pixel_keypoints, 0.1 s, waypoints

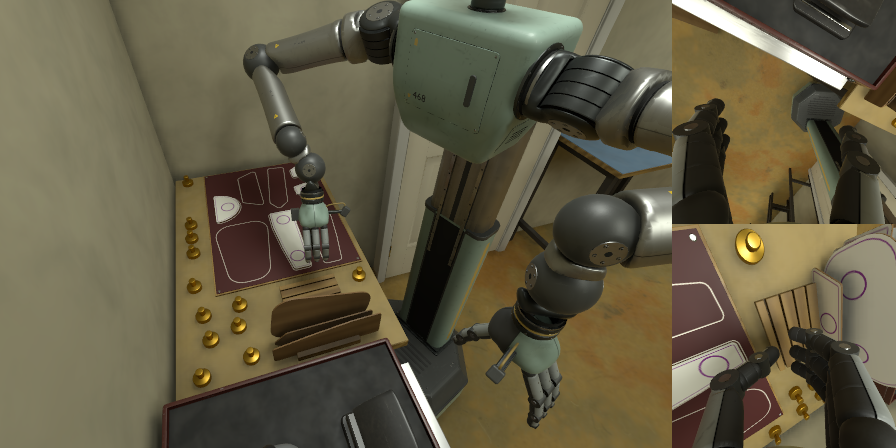R -54 81 969, 5 95 31, 13 31 -94, 11, tips 0 -14 145, 23 14 146, 0 14 146, -23 15 146. L 263 238 577, -1 73 68, -63 -53 57, 126, tips 0 76 145, 23 -74 147, 0 -74 147, -23 -74 147. Base. Camera 1676, 2 -74 -67

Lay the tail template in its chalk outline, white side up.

R476503454481564458484573449t500499500i500500500m500500500r500501500 L688657502623669501704772501 B500500500
